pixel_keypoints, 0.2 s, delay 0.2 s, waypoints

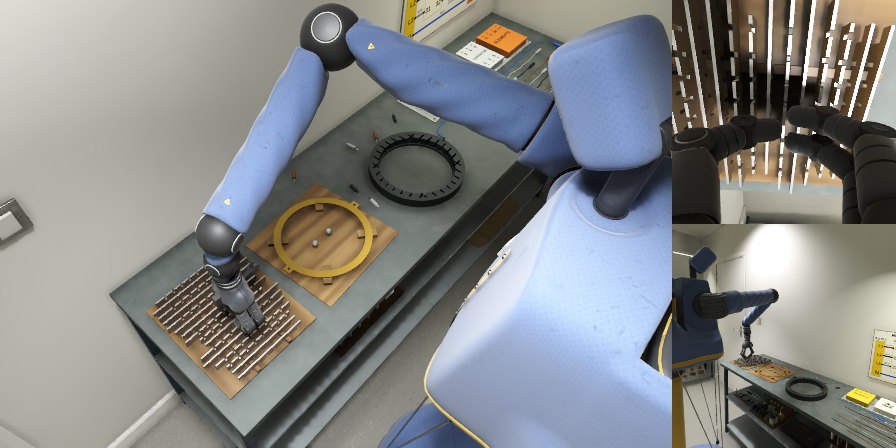R -237 230 1309, 0 61 79, 74 53 -41, 3, tips 0 -14 158, 15 12 160, -15 12 160. Camera 1233, 0 -62 -79

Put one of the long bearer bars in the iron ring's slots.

R398602504403636502407641505t500500500i500500500m500500500
